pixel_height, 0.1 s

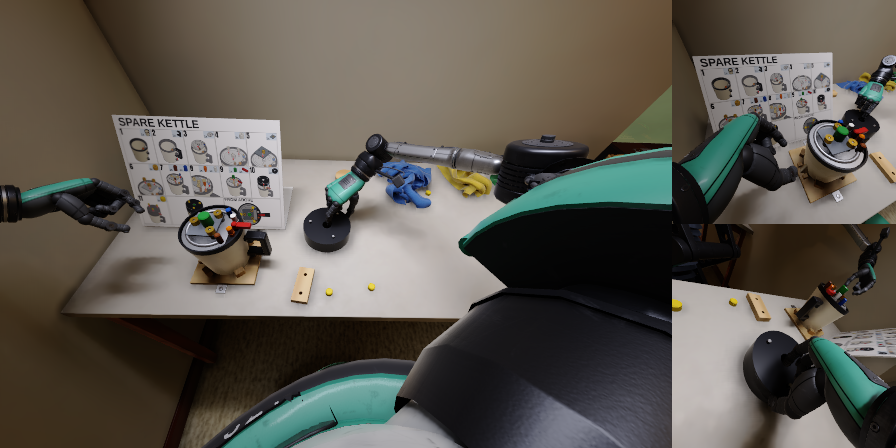R 24 521 445, -11 99 -7, -83 -13 -54, 31, tips 15 15 124, 15 79 125, 7 44 66, -10 40 58, -21 41 53. L -409 375 312, 64 77 -3, -5 1 -100, 20, tips 15 -23 125, 15 -71 125, 6 -43 74, -10 -40 66, -21 -39 60. Base. Head -32 48. Camera 566, 2 78 63, 100 -3 0

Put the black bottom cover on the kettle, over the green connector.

R337216053500500500485t501520497i502479496m500500498r499501499l500501498 L128216191500500500499i500500500m500500500r500500499l499500500 B500500500
